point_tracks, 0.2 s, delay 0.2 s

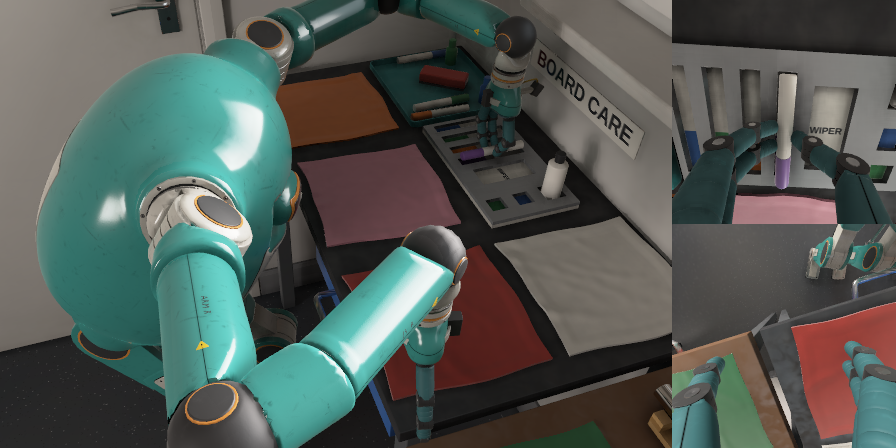R 106 208 881, 0 73 68, -6 -68 73, 126, tips 0 -75 146, 12 74 147, -12 74 147. L 315 -156 1317, 0 74 68, 30 64 -70, 13, tips 0 16 145, 12 -14 146, -12 -14 146. Base. Camera 1622, -1 -73 -68
0: (422.5, 322.4, 0.799)
1: (423.0, 428.4, 0.828)
2: (407.0, 334.9, 0.934)
3: (0.000, -0.075, 0.146)
4: (0.012, 0.074, 0.147)
5: (-0.012, 0.074, 0.147)
10: (503.1, 92.6, 1.236)
11: (496.6, 149.5, 1.306)
12: (488.9, 140.3, 1.329)
13: (0.000, 0.016, 0.145)
14: (0.012, -0.014, 0.146)
15: (-0.012, -0.014, 0.146)
base: (0.000, 0.000, 0.000)

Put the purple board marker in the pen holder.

0: (422.5, 322.4, 0.799)
1: (423.0, 428.4, 0.828)
2: (407.1, 334.9, 0.934)
10: (502.5, 96.0, 1.241)
11: (494.6, 150.6, 1.315)
12: (489.8, 144.9, 1.330)
13: (0.000, 0.003, 0.140)
14: (0.012, -0.005, 0.143)
15: (-0.012, -0.006, 0.143)
